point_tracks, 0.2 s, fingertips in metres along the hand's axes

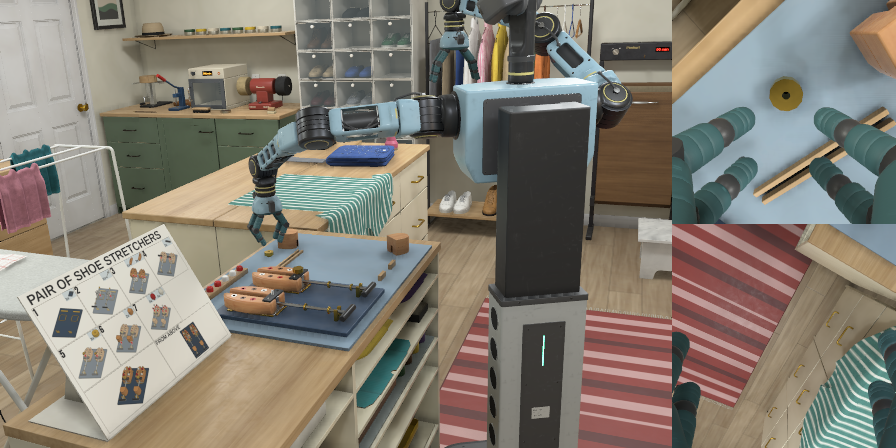R 361 -451 2072, 5 95 31, -100 8 -6, 112, tips 19 -66 131, 19 66 131, -19 66 131, -19 -66 131. L -197 42 2014, 5 95 31, 89 -19 43, 35, tips 19 26 131, 19 -25 131, -19 -26 131, -19 25 131. Base. Camera 1605, -5 -95 -31
0: (453.3, 34.5, 2.035)
1: (474.5, 73.9, 2.076)
2: (432.0, 76.6, 2.067)
3 thumb: (0.019, -0.066, 0.131)
4 index: (0.019, 0.066, 0.131)
5 middle: (-0.019, 0.066, 0.131)
6 ring: (-0.019, -0.066, 0.131)
10: (265.1, 198.3, 1.977)
11: (277.0, 235.3, 2.026)
12: (259.7, 239.0, 2.003)
13 thumb: (0.019, 0.026, 0.131)
14 index: (0.019, -0.025, 0.131)
15 middle: (-0.019, -0.026, 0.131)
16 ring: (-0.019, 0.025, 0.131)
base: (0.000, 0.000, 0.000)

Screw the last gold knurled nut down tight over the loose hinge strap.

10: (265.8, 203.2, 1.984)
11: (277.7, 240.1, 2.033)
12: (260.6, 243.7, 2.010)
15 middle: (-0.019, -0.025, 0.131)
